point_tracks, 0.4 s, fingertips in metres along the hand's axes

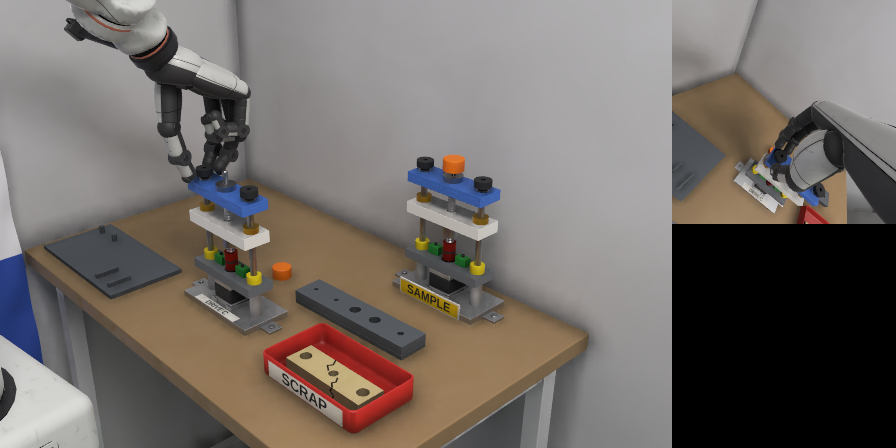R -197 -88 1217, 1 91 41, 64 -33 70, 28, tips 22 42 177, 33 91 178, 9 91 178, -14 57 93, -30 55 85. Base. Camera 651, -1 -91 -42
0: (193.6, 82.2, 1.167)
1: (187.9, 167.2, 1.200)
2: (212.6, 158.1, 1.234)
3 thumb: (0.022, 0.042, 0.177)
4 index: (0.033, 0.091, 0.178)
5 middle: (0.009, 0.091, 0.178)
6 ring: (-0.014, 0.057, 0.093)
7 little: (-0.030, 0.055, 0.085)
base: (0.000, 0.000, 0.000)

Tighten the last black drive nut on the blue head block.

0: (195.1, 82.0, 1.166)
1: (192.5, 167.7, 1.197)
2: (210.7, 157.0, 1.236)
4 index: (0.034, 0.091, 0.178)
6 ring: (-0.014, 0.058, 0.093)
7 little: (-0.031, 0.056, 0.084)
